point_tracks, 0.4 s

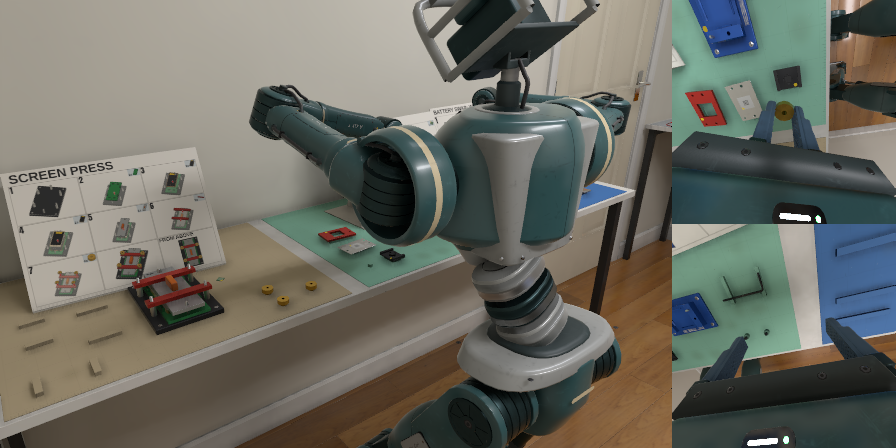R 406 -141 1465, 2 93 36, 82 -22 53, 110. L 117 -16 1243, 2 93 37, 19 36 -91, 24. Base. Camera 564, -2 -93 -37
0: (482.1, 131.2, 1.422)
1: (462.6, 177.4, 1.431)
2: (493.6, 169.6, 1.500)
10: (384.4, 168.2, 1.198)
11: (386.1, 219.7, 1.223)
12: (381.0, 213.2, 1.263)
base: (0.000, 0.000, 0.000)

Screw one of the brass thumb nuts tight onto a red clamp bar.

0: (482.1, 131.2, 1.422)
1: (462.6, 177.3, 1.431)
2: (493.6, 169.5, 1.499)
10: (344.9, 172.7, 1.155)
11: (347.4, 224.0, 1.191)
12: (343.2, 221.3, 1.207)
